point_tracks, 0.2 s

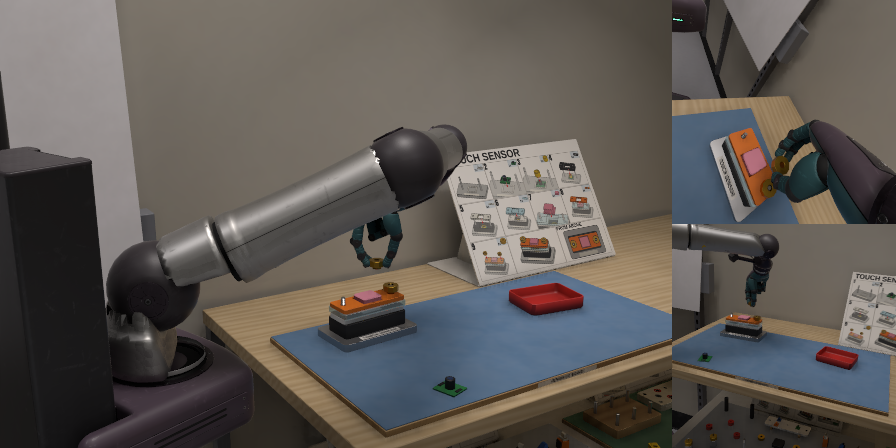R 74 64 1381, 1 97 25, -92 -9 37, 20, tips 15 30 124, 24 64 125, 7 65 125, -10 43 56, -22 42 51. Base. Camera 571, -1 -96 -26
0: (376.5, 193.3, 1.351)
1: (386.7, 259.8, 1.374)
2: (365.9, 257.5, 1.388)
3: (0.015, 0.030, 0.124)
4: (0.024, 0.064, 0.125)
5: (0.007, 0.065, 0.125)
6: (-0.010, 0.043, 0.056)
7: (-0.022, 0.042, 0.051)
base: (0.000, 0.000, 0.000)

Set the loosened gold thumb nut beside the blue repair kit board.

0: (392.1, 193.2, 1.375)
1: (396.3, 258.8, 1.396)
2: (386.9, 255.7, 1.415)
3: (0.017, 0.046, 0.119)
4: (0.023, 0.055, 0.123)
5: (0.006, 0.056, 0.122)
7: (-0.021, 0.041, 0.052)
